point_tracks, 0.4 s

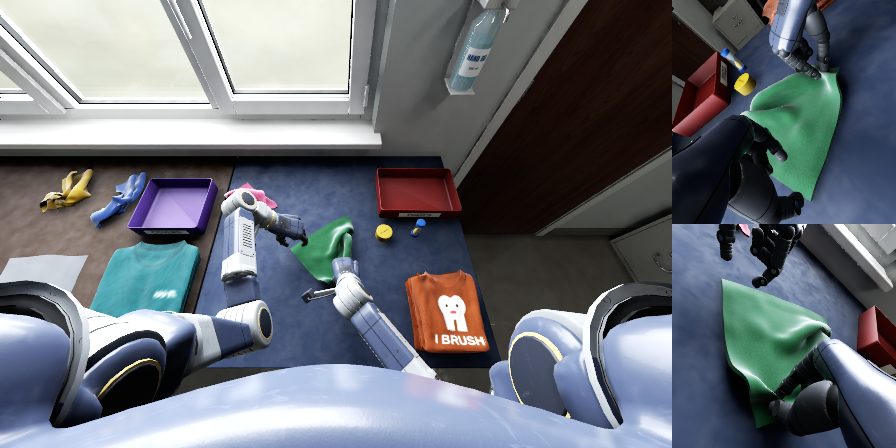R 11 174 764, 0 50 87, -10 -86 50, 0, tips 16 36 125, 16 53 126, 6 45 62, -10 43 56, -22 42 51. L -136 66 795, -1 50 87, -100 2 -2, 24, tips 15 -20 124, 15 -74 125, 6 -43 75, -10 -40 66, -22 -39 60. Base. Head 0 60. Camera 777, 0 -50 -87
0: (339.1, 264.5, 0.660)
1: (338.7, 280.8, 0.759)
2: (338.1, 274.7, 0.769)
3: (0.016, 0.036, 0.125)
4: (0.016, 0.053, 0.126)
5: (0.006, 0.045, 0.062)
6: (-0.010, 0.043, 0.056)
7: (-0.022, 0.042, 0.051)
10: (287.8, 225.3, 0.691)
11: (287.0, 243.2, 0.794)
12: (300.4, 242.9, 0.795)
13: (0.015, -0.020, 0.124)
14: (0.015, -0.074, 0.125)
15: (0.006, -0.043, 0.075)
16: (-0.010, -0.040, 0.066)
17: (-0.022, -0.039, 0.060)
base: (0.000, 0.000, 0.000)
head: (0.001, 1.051)

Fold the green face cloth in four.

3: (0.021, 0.079, 0.100)
4: (0.027, 0.009, 0.095)
5: (0.006, 0.045, 0.063)
7: (-0.021, 0.041, 0.052)
10: (294.5, 228.2, 0.702)
11: (292.9, 245.0, 0.807)
12: (306.1, 245.4, 0.807)
13: (0.015, -0.019, 0.124)
15: (0.006, -0.044, 0.074)
17: (-0.021, -0.039, 0.060)
